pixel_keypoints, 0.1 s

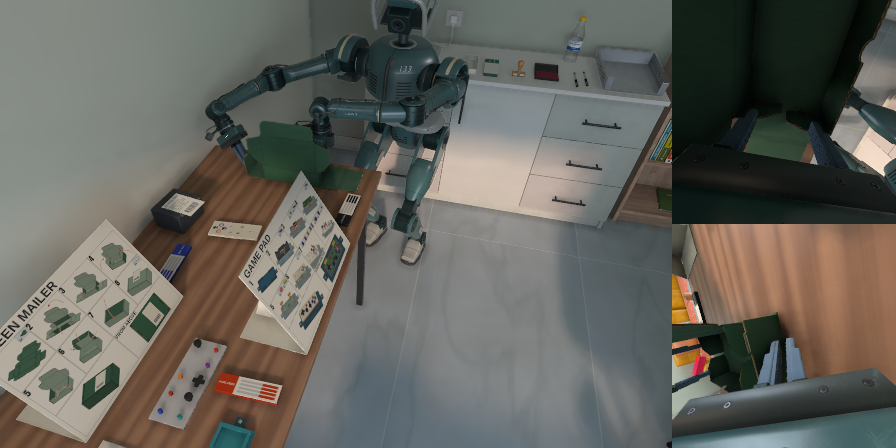R -341 -242 1755, 49 85 18, -75 31 59, 8. L -50 -228 1679, 1 74 67, 30 -65 70, 71. Base. Camera 1048, -1 -73 -68

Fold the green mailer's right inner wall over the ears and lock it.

R396355496415396490406402496 L484367506490398508481422504 B500500500
